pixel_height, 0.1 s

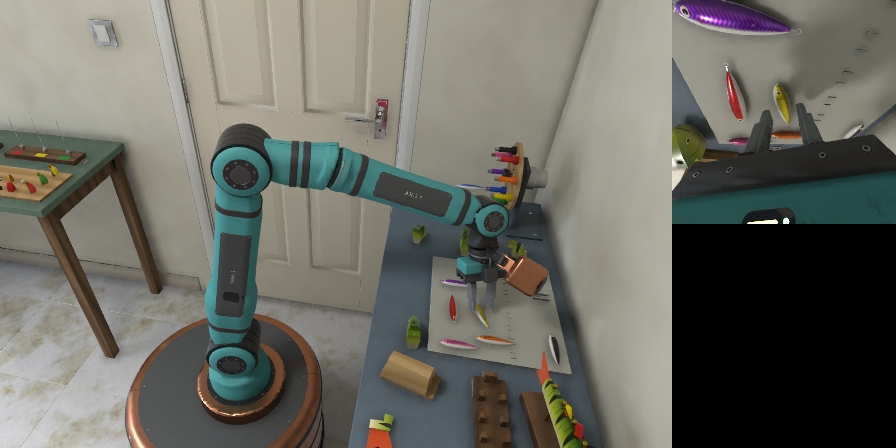R 354 835 767, 6 94 -33, 98 0 18, 34. Base. Camera 875, 0 61 79, 100 0 0

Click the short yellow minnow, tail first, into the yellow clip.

R479307025500499500500 B500500500
